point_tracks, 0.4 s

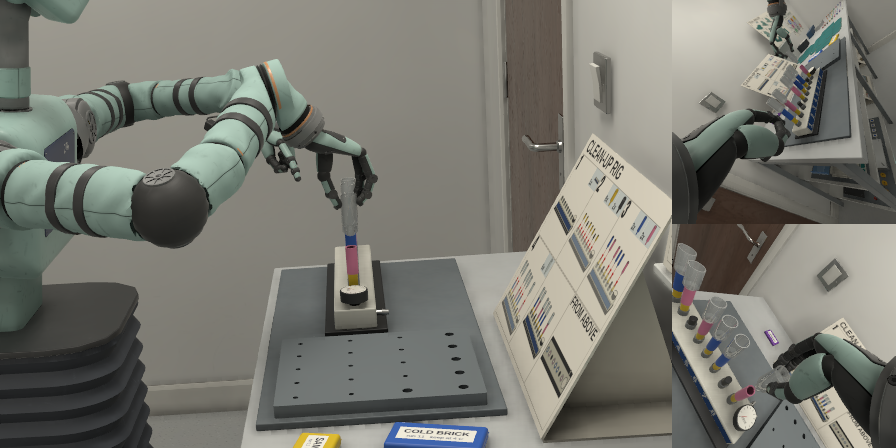R 17 -36 1608, 14 95 27, 94 -21 26, 18, tips 12 24 105, 20 54 106, 5 55 105. L -90 -78 1994, 23 97 5, -60 10 79, 0, tips 28 -65 80, 24 -92 102, 5 -34 53. Base. Camera 576, -7 -96 -26
0: (335.3, 116.1, 1.575)
1: (334.4, 200.5, 1.603)
2: (359.1, 195.2, 1.613)
3: (0.012, 0.024, 0.105)
4: (0.020, 0.054, 0.106)
5: (0.005, 0.055, 0.105)
10: (268.8, 113.1, 1.987)
11: (281.5, 179.7, 2.002)
12: (287.9, 178.2, 1.986)
13: (0.028, -0.065, 0.080)
14: (0.024, -0.092, 0.102)
15: (0.005, -0.034, 0.053)
base: (0.000, 0.000, 0.000)

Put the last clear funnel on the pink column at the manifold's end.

0: (335.1, 117.9, 1.575)
1: (339.0, 201.3, 1.605)
2: (354.1, 198.0, 1.611)
3: (0.013, 0.034, 0.102)
4: (0.019, 0.049, 0.105)
5: (0.006, 0.051, 0.104)
13: (0.028, -0.066, 0.079)
